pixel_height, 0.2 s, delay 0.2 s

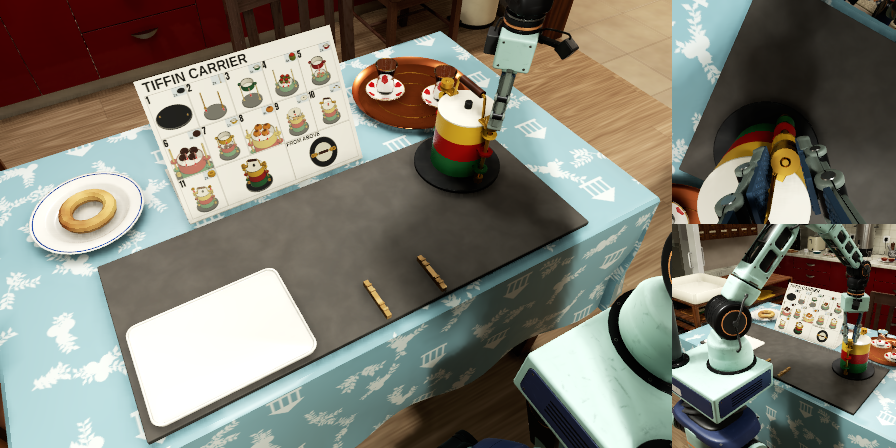R 296 624 803, 0 100 1, -34 0 -94, 26. Base. Camera 829, -2 76 65, 100 2 0

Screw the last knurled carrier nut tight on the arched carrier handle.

R495114205500608501495 B500500500
